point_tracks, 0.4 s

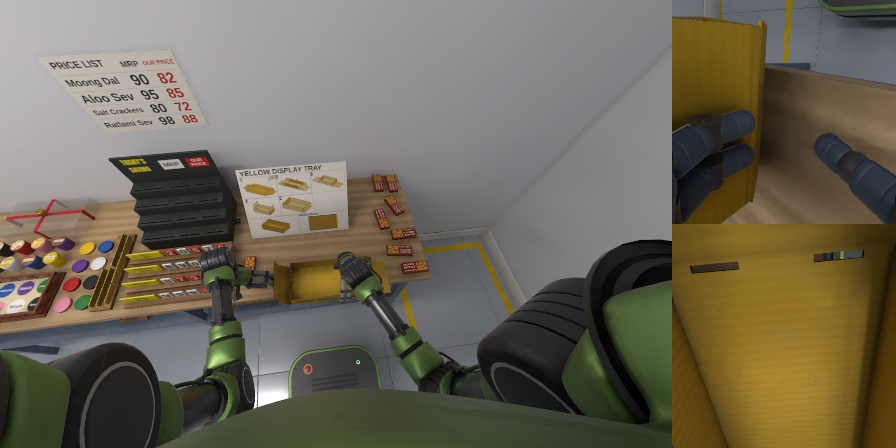R 22 203 938, -14 53 84, 11 85 -52, 126, tips 0 -87 138, 12 86 139, -12 86 139. L -252 220 907, 67 37 65, -74 42 53, 36, tips 0 28 146, 12 -26 146, -12 -25 146. Base. Camera 945, 0 -53 -85
0: (346.4, 264.1, 0.838)
1: (338.6, 258.6, 0.976)
2: (343.1, 295.5, 0.900)
3: (0.000, -0.087, 0.138)
4: (0.012, 0.086, 0.139)
5: (-0.012, 0.086, 0.139)
10: (236.5, 275.3, 0.829)
11: (262.1, 284.9, 0.922)
12: (271.3, 280.5, 0.892)
13: (0.000, 0.028, 0.146)
14: (0.012, -0.026, 0.146)
15: (-0.012, -0.025, 0.146)
base: (0.000, 0.000, 0.000)

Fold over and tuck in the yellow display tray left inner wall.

0: (346.6, 264.7, 0.840)
1: (338.7, 259.3, 0.979)
2: (343.3, 296.2, 0.903)
3: (0.000, -0.083, 0.140)
4: (0.012, 0.082, 0.141)
5: (-0.012, 0.085, 0.140)
10: (256.4, 272.1, 0.819)
11: (278.6, 282.3, 0.915)
12: (289.1, 278.0, 0.888)
13: (0.000, 0.027, 0.146)
15: (-0.012, -0.026, 0.147)
